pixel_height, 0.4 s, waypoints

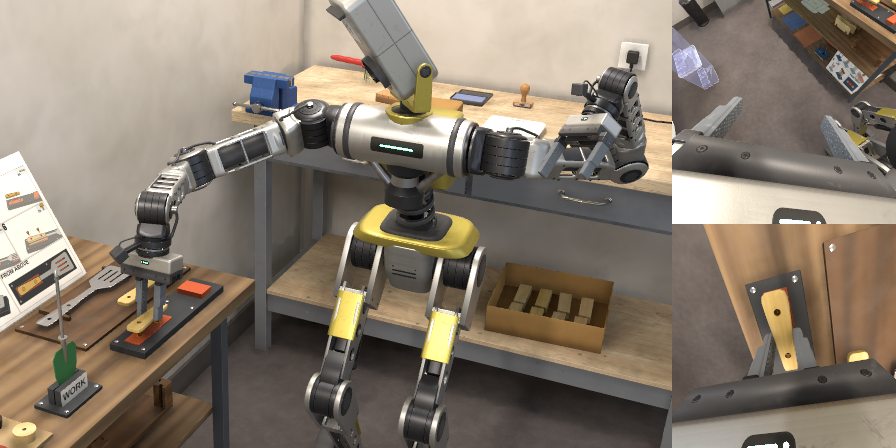R -333 907 1563, -6 99 -16, -92 1 40, 26. L 458 621 1646, -52 68 -52, -42 32 85, 110. Base. Camera 960, 1 41 91, 100 -3 0

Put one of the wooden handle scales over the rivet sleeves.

R149312050500500500474 B500500500
